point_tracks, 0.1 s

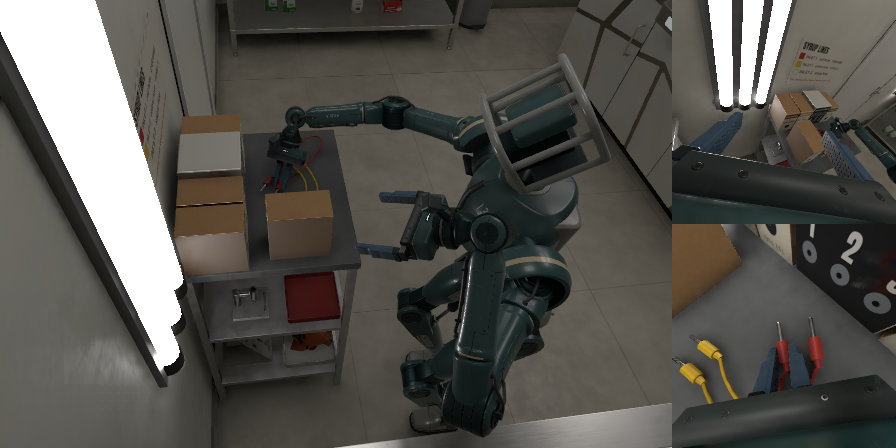R -173 -125 1594, -25 93 27, -93 -30 18, 15. L 70 -3 922, -85 -7 52, 38 -76 52, 110. Base. Camera 1178, 5 -63 -77
0: (288.0, 144.9, 1.561)
1: (284.4, 184.2, 1.591)
2: (274.1, 181.0, 1.597)
10: (438.2, 226.3, 0.859)
11: (386.3, 194.6, 0.956)
12: (361.3, 249.9, 0.888)
base: (0.000, 0.000, 0.000)

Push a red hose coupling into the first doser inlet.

0: (287.9, 143.0, 1.555)
1: (282.2, 181.7, 1.586)
2: (276.2, 179.8, 1.589)
